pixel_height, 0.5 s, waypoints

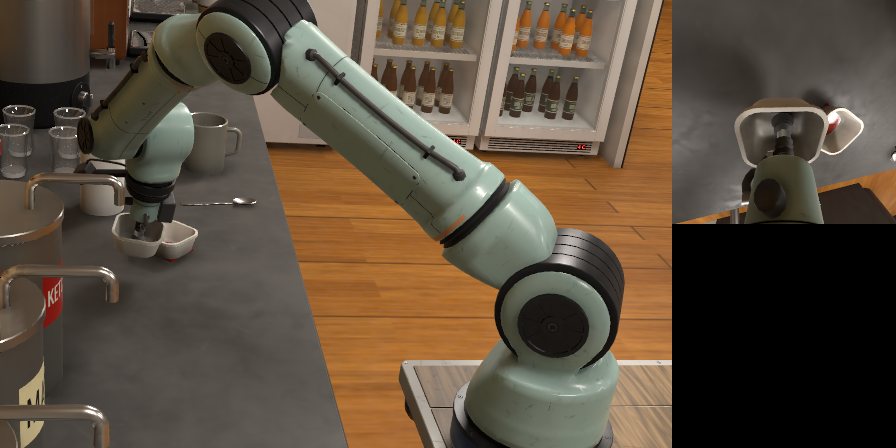R -222 683 1317, -17 97 16, -28 -20 94, 0. Camera 735, 5 42 90, 99 -11 0

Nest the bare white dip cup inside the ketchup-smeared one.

R159222072498549501500
